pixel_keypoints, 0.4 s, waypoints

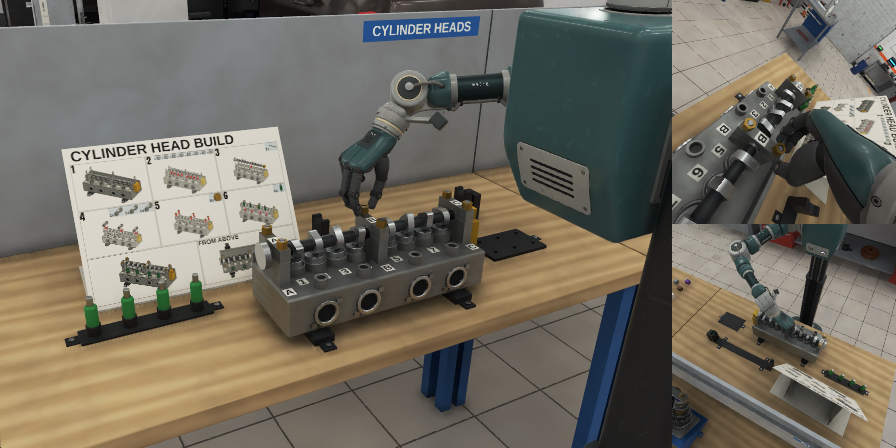R 54 -37 1200, -4 91 42, -80 23 -56, 20, tips 15 30 124, 24 70 126, 6 61 125, -10 42 57, -22 41 52. Base. Camera 640, 3 -91 -42

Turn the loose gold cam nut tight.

R529379499527463509526479489t500494501i500500500m500509500r500498506l501498506 B500500500
